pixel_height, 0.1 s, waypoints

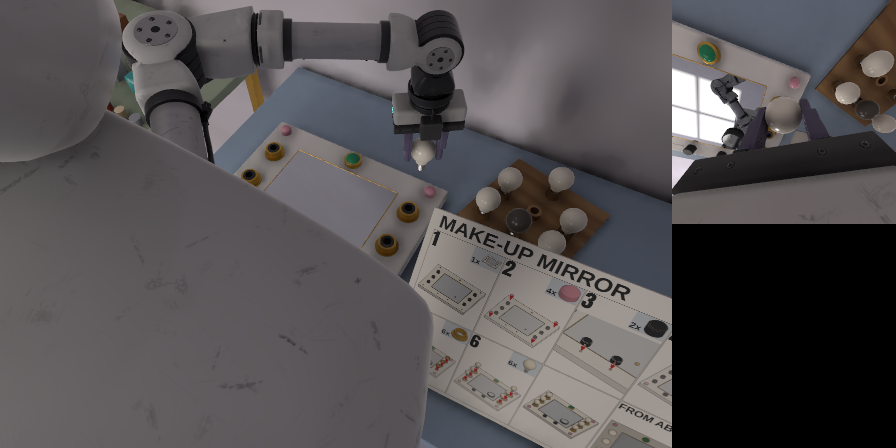R 118 629 561, 1 100 1, 100 -1 2, 43. Base. Camera 787, -5 83 55, 100 6 0

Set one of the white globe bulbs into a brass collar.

R363149150500438501496 B500500500
